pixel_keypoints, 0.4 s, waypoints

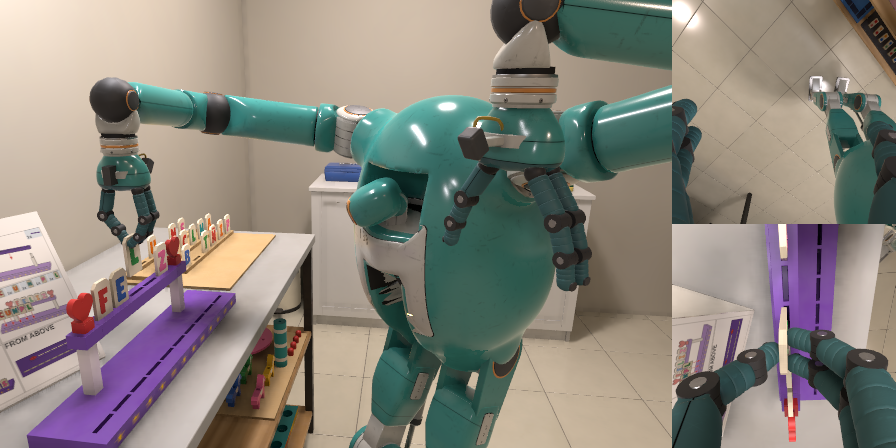R -364 23 840, -1 96 28, 99 5 -14, 2, tips 0 -10 145, 12 9 146, -12 8 147. L 178 28 499, 0 96 27, -57 -23 79, 126, tips 0 75 145, 12 -74 147, -12 -74 147. Base. Camera 488, 0 -96 -27

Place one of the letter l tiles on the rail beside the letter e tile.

R288439500292538500301538500t500507497i500494497m500492496 L680366501 B500500500
